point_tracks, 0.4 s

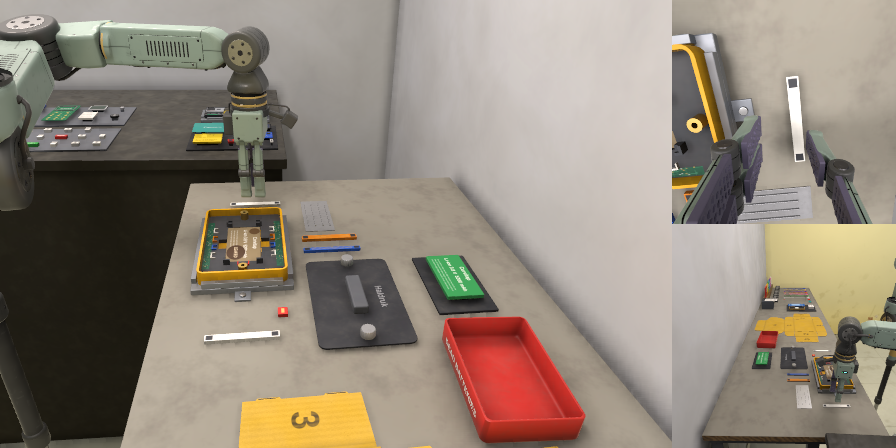R -156 -80 987, -2 88 47, -2 -47 88, 39. Base. Camera 459, 3 -88 -47
0: (249.7, 120.6, 0.931)
1: (251.8, 187.9, 0.961)
2: (255.3, 175.6, 1.013)
base: (0.000, 0.000, 0.000)

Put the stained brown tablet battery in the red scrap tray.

0: (239.9, 123.6, 0.867)
1: (233.6, 197.6, 0.887)
2: (263.7, 183.2, 0.946)
